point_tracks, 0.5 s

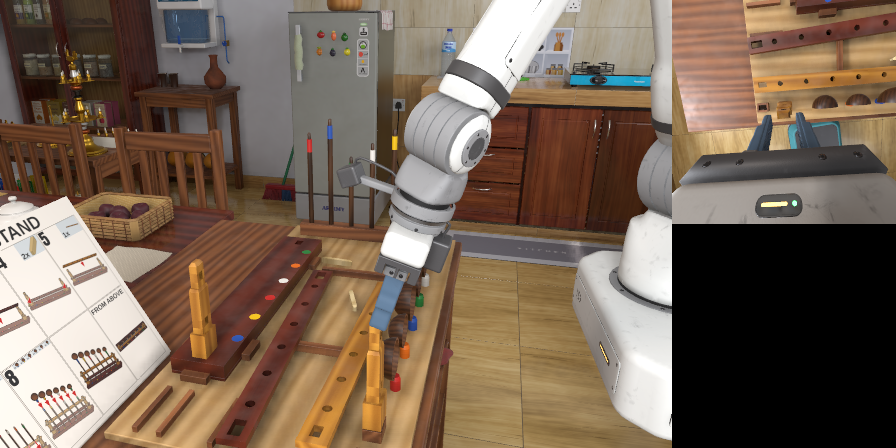R 58 102 678, -26 87 42, 27 -35 90, 34. Base. Camera 542, -1 -93 -36
0: (414.8, 220.8, 0.628)
1: (378.6, 319.8, 0.654)
2: (387.4, 297.9, 0.702)
base: (0.000, 0.000, 0.000)

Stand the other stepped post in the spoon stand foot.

0: (404.0, 252.7, 0.645)
1: (369.1, 347.9, 0.671)
2: (378.3, 324.7, 0.719)
